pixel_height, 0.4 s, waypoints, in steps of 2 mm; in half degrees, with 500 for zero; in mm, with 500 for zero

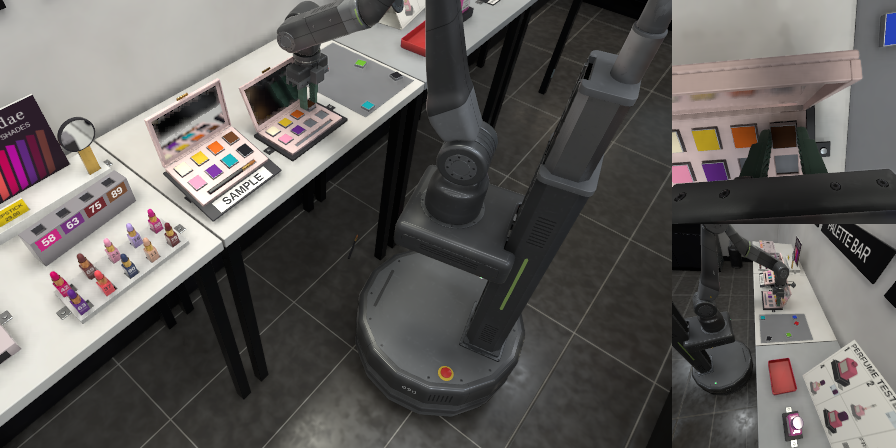R -64 815 1116, 0 100 0, 64 0 77, 28. Camera 1708, 1 77 64, 100 -1 0

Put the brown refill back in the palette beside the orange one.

R308102444500500500498
